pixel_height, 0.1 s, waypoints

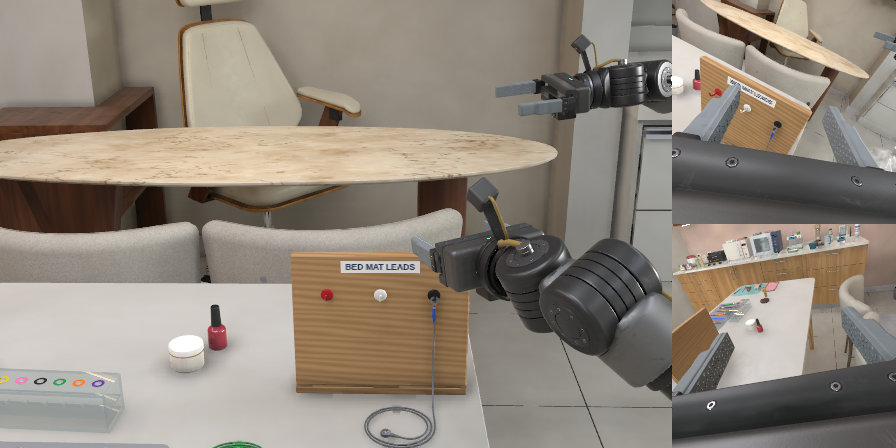R 309 338 1484, -99 7 -16, -16 -5 99, 110. L 136 383 944, -28 15 95, 95 -9 29, 85. Camera 679, -1 36 93, 100 2 0

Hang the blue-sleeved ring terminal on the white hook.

R512099340 L441287217474524502439
